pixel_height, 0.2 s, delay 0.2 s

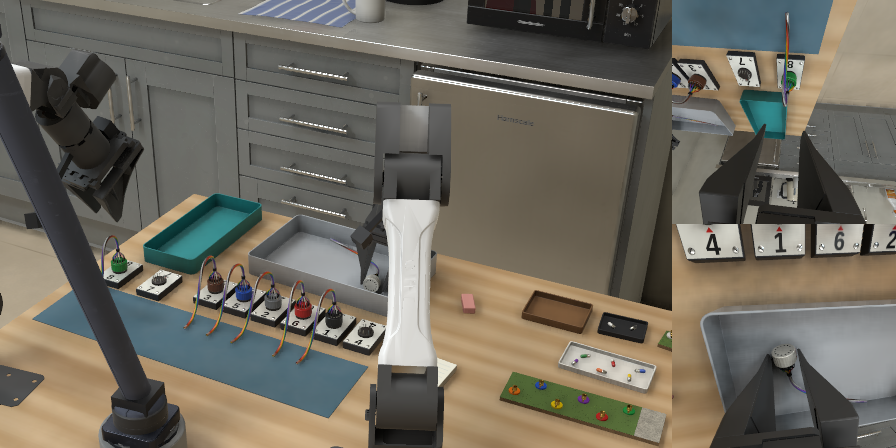R 66 761 1237, -17 99 2, -93 -17 31, 32. L -339 653 1254, 30 83 46, -81 -3 58, 42. Camera 778, 0 47 88, 100 -1 0

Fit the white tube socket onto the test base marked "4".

R376278021509501529500 L104210125
